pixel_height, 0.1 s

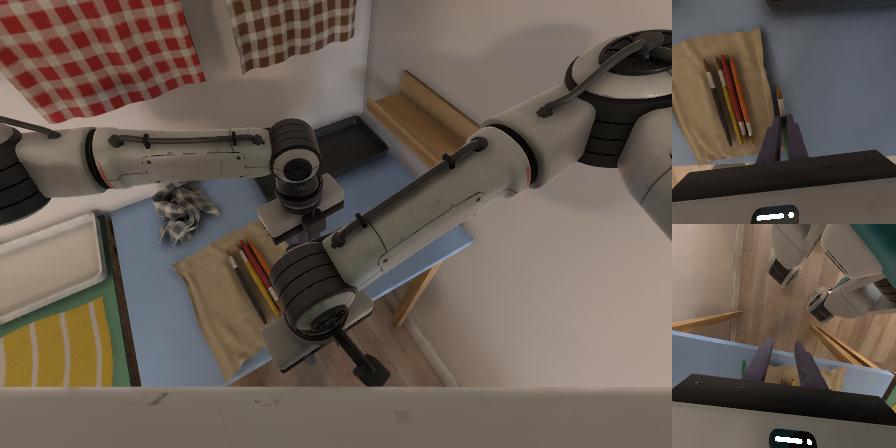R -19 508 104, 1 100 0, -84 1 -54, 40. L -53 514 283, 0 100 0, 82 0 57, 11. Base. Head 0 56. Camera 570, 0 83 56, 100 0 0

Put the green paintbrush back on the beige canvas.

R323346062 L293250057500500499495 B500500500
